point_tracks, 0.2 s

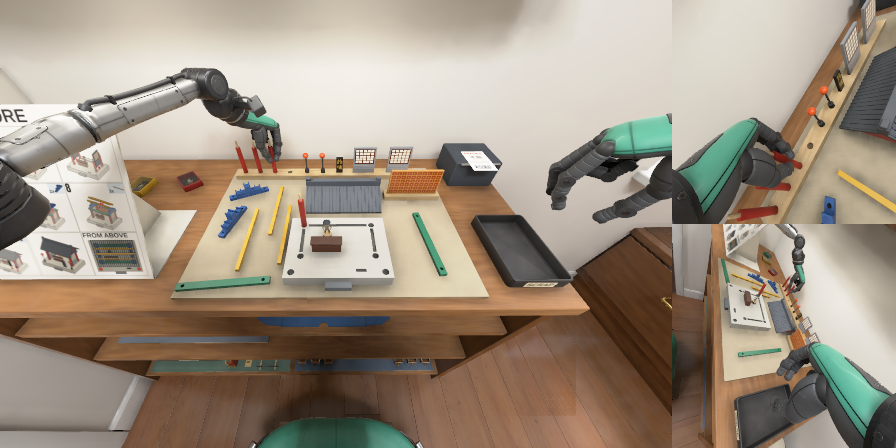R 330 -25 300, -1 67 74, -77 -48 43, 31, tips 15 24 124, 24 69 125, 6 70 125, -10 40 66, -21 39 60. L -174 -180 605, 0 69 73, -49 63 -60, 2, tips 15 -39 124, 24 -55 126, 6 -58 126, -10 -40 60, -21 -39 54. Base. Head 0 33. Camera 390, 0 -68 -73
0: (686.3, 111.4, 0.211)
1: (605.8, 213.4, 0.289)
2: (559.0, 196.5, 0.311)
3: (0.015, 0.024, 0.124)
4: (0.024, 0.069, 0.125)
5: (0.006, 0.070, 0.125)
6: (-0.010, 0.040, 0.066)
7: (-0.021, 0.039, 0.060)
10: (259.8, 109.4, 0.518)
11: (267.7, 158.2, 0.598)
12: (273.2, 154.4, 0.612)
13: (0.015, -0.039, 0.124)
14: (0.024, -0.055, 0.126)
15: (0.006, -0.058, 0.126)
16: (-0.010, -0.040, 0.060)
17: (-0.021, -0.039, 0.054)
base: (0.000, 0.000, 0.000)
head: (0.000, 0.570)

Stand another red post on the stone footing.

0: (686.6, 111.5, 0.211)
1: (606.0, 213.4, 0.289)
2: (559.2, 196.6, 0.311)
10: (258.6, 102.8, 0.506)
11: (267.1, 153.2, 0.588)
12: (272.2, 149.8, 0.600)
13: (0.016, -0.049, 0.121)
14: (0.023, -0.051, 0.124)
15: (0.006, -0.052, 0.123)
16: (-0.010, -0.041, 0.057)
17: (-0.021, -0.040, 0.052)
head: (-0.001, 0.569)
